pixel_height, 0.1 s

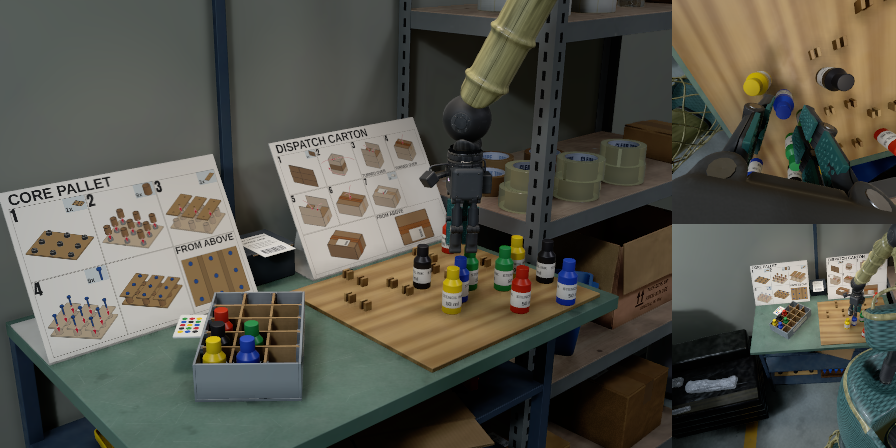R 234 537 1446, 0 100 0, -2 0 100, 36. Base. Camera 670, 0 33 94, 100 0 0

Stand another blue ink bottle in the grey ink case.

R460241129500500500500 B500500500
